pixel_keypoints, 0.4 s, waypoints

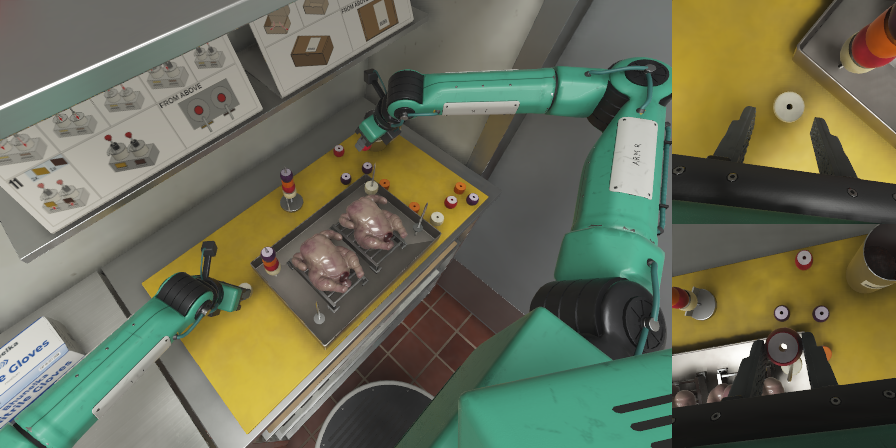R 75 -206 872, -29 21 94, 74 -58 35, 35. L -240 154 817, 12 12 99, 96 24 -14, 55. Base. Camera 856, 0 -52 -86

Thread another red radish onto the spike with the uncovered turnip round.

R561367502533407503546393500 L373602500 B500500500
